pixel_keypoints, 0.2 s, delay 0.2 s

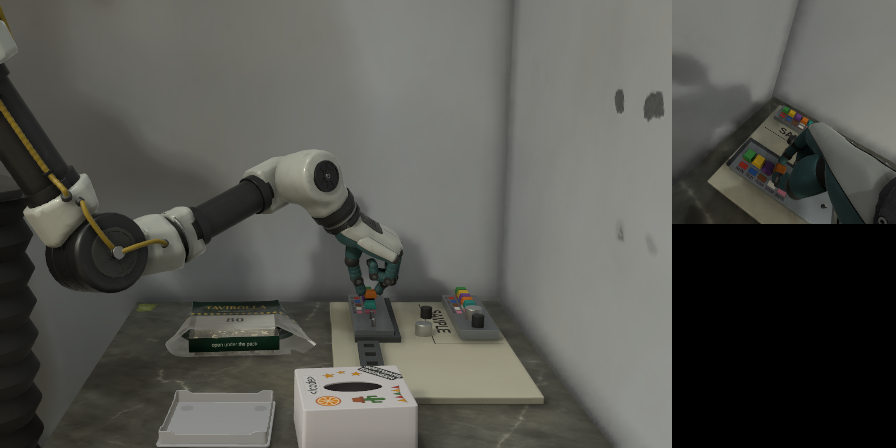R 53 96 1321, -6 87 48, 98 -2 17, 3, tips 15 33 125, 15 60 126, 7 43 70, -10 41 63, -22 39 57. Camera 411, 1 -98 -19

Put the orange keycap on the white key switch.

R534493500526596502538596498t500503499i501496499m500500500r500500500l500500500
